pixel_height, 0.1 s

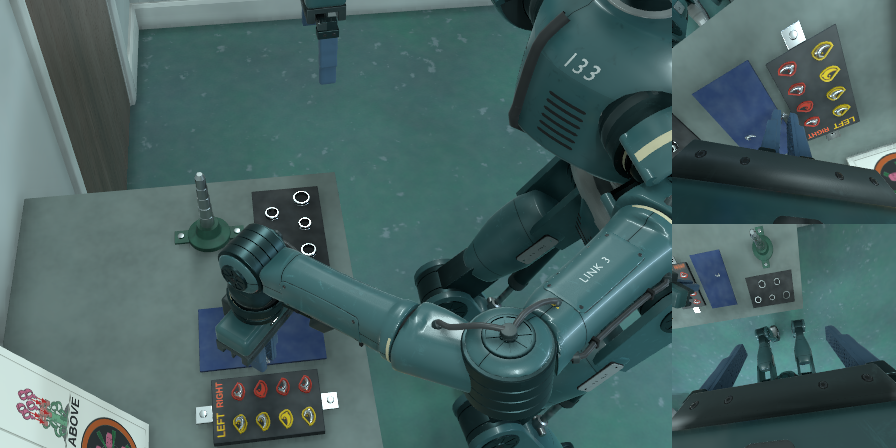R -15 665 858, 0 100 0, -20 0 98, 110. L -84 938 564, 0 100 0, -55 0 -84, 10. Base. Camera 978, 1 77 64, 100 -1 0

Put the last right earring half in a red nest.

R317043313 L260367040499549500497 B500500500
